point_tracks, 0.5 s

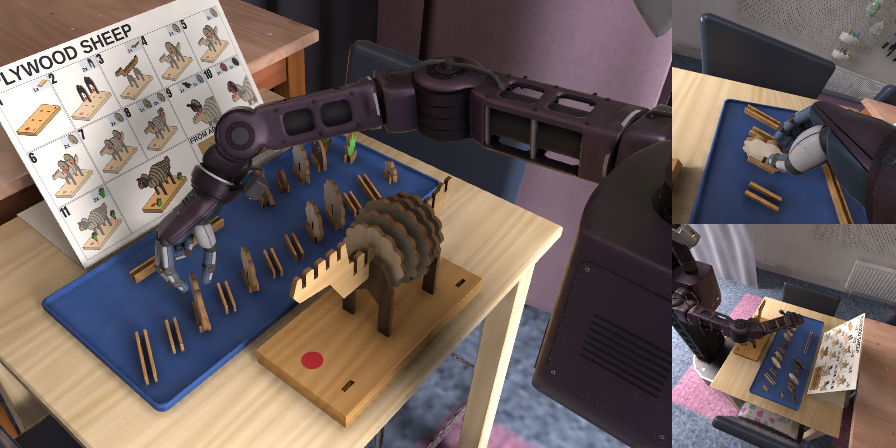R -187 72 897, 10 90 41, -93 23 -28, 17, tips 13 24 105, 20 54 105, 5 54 105, -8 34 55, -18 33 50. Base. Camera 712, 0 -76 -65
0: (174.0, 193.1, 0.847)
1: (206.4, 274.0, 0.902)
2: (178.3, 281.2, 0.892)
3: (0.013, 0.024, 0.105)
4: (0.020, 0.054, 0.105)
5: (0.005, 0.054, 0.105)
6: (-0.008, 0.034, 0.055)
7: (-0.018, 0.033, 0.050)
base: (0.000, 0.000, 0.000)

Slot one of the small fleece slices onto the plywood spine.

0: (174.0, 192.8, 0.848)
1: (199.9, 275.4, 0.900)
2: (184.8, 279.2, 0.895)
3: (0.014, 0.037, 0.102)
4: (0.018, 0.046, 0.103)
5: (0.004, 0.046, 0.102)
6: (-0.008, 0.034, 0.056)
